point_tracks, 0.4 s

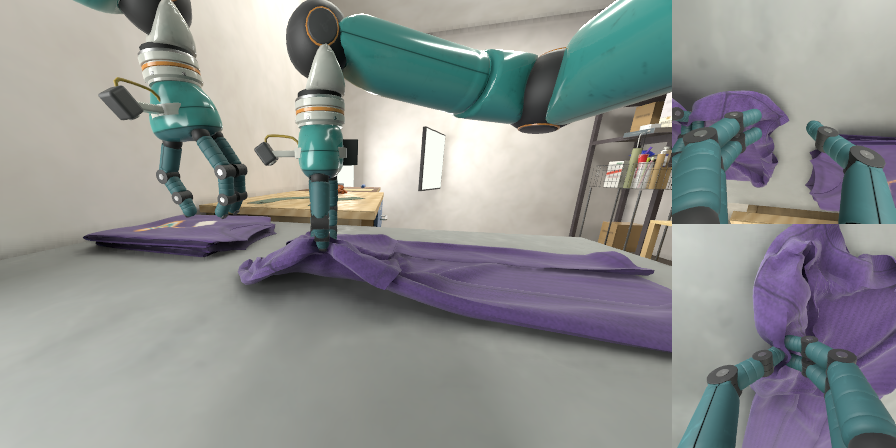R -18 23 314, 1 97 26, 0 -26 97, 0, tips 0 -7 142, 12 6 144, -12 7 145. L -180 -27 314, 9 95 28, -96 1 28, 49, tips 0 34 146, 12 -33 147, -12 -33 147. Base. Head -26 12. Camera 162, 0 -98 -21
0: (320.1, 149.2, 0.283)
1: (321.8, 241.6, 0.304)
2: (322.6, 236.9, 0.324)
3: (0.000, -0.007, 0.142)
4: (0.012, 0.006, 0.144)
5: (-0.012, 0.007, 0.145)
10: (181.9, 110.2, 0.280)
11: (187.2, 204.9, 0.324)
12: (226.7, 203.2, 0.305)
13: (0.000, 0.034, 0.146)
14: (0.012, -0.033, 0.147)
15: (-0.012, -0.033, 0.147)
base: (0.000, 0.000, 0.000)
head: (-0.453, 0.209)

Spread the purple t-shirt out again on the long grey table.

0: (317.2, 161.5, 0.259)
1: (319.5, 258.9, 0.287)
2: (322.0, 252.1, 0.306)
3: (0.000, 0.016, 0.127)
4: (0.012, -0.013, 0.134)
5: (-0.012, -0.014, 0.133)
10: (181.7, 109.3, 0.280)
11: (187.0, 204.2, 0.324)
12: (226.7, 202.5, 0.304)
